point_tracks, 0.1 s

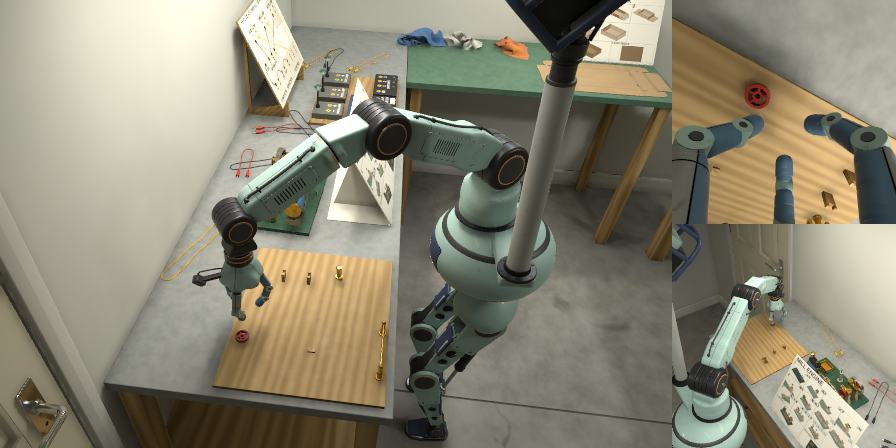R -206 185 1181, -2 76 65, 15 -64 75, 43, tips 0 -30 146, 26 15 147, -26 15 146. Base. Camera 1853, 3 -76 -65
0: (239.7, 267.2, 1.103)
1: (240.8, 314.8, 1.158)
2: (248.5, 293.7, 1.205)
3: (0.000, -0.030, 0.146)
4: (0.026, 0.015, 0.147)
5: (-0.026, 0.015, 0.146)
base: (0.000, 0.000, 0.000)

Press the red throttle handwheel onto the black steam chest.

0: (235.4, 280.2, 1.093)
1: (236.8, 328.1, 1.146)
2: (244.3, 306.2, 1.194)
4: (0.026, 0.015, 0.146)
